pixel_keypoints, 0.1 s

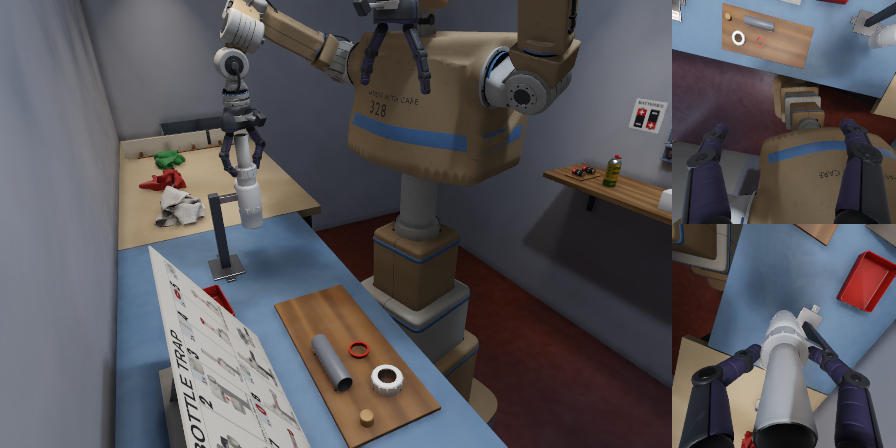R -221 -138 1011, 3 89 46, -65 36 -67, 50, tips 0 -33 146, 0 33 147. L 105 -259 757, 3 89 46, -64 -33 69, 126, tips 0 75 146, 0 -74 147. Base. Camera 592, -3 -89 -46

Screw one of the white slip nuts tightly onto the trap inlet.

R402334496421402498395415494t500497500i500503500 L558176501 B500500500
